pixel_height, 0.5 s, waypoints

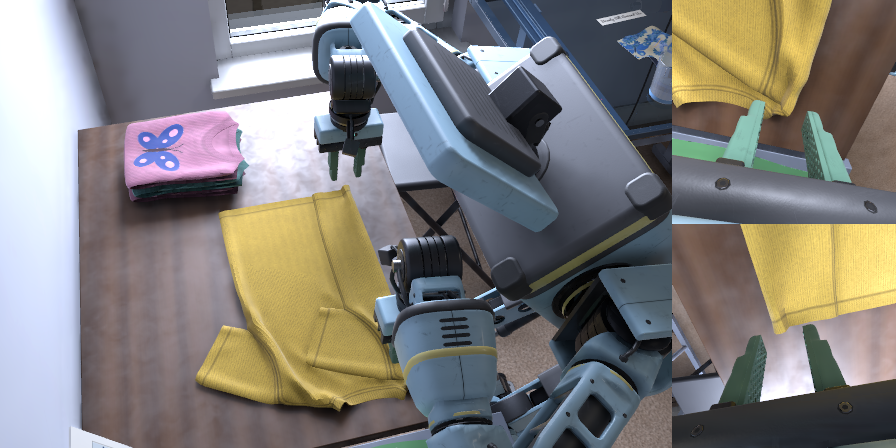R 21 915 911, -4 100 -2, -97 -4 -24, 34. L 112 914 537, -4 100 -1, 97 4 24, 34. Base. Camera 985, 0 76 65, 100 0 0

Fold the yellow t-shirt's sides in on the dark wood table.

R316170081500500498505 L365344086501500498505 B500500500
